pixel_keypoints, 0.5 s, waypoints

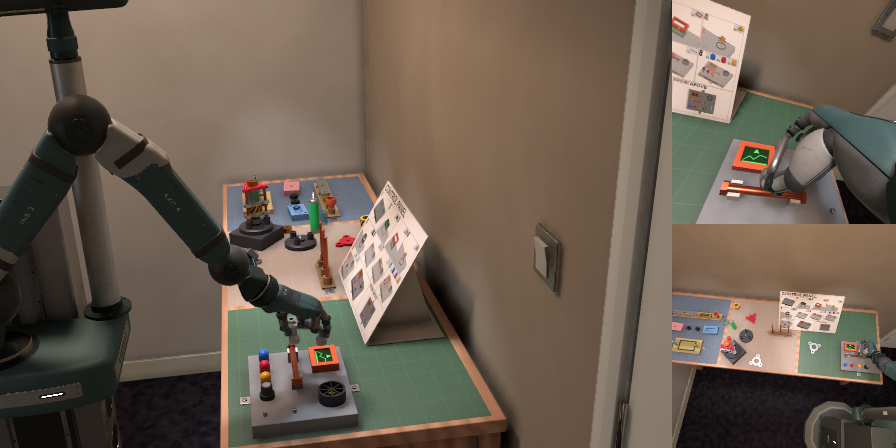R -59 216 1486, 11 72 69, 98 3 -19, 41, tips 15 9 124, 16 86 126, 7 45 63. Base. Camera 867, -4 -93 -36

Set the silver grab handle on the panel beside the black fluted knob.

R461600501458657500481659502t501516499i501483499m500500500 B541500518
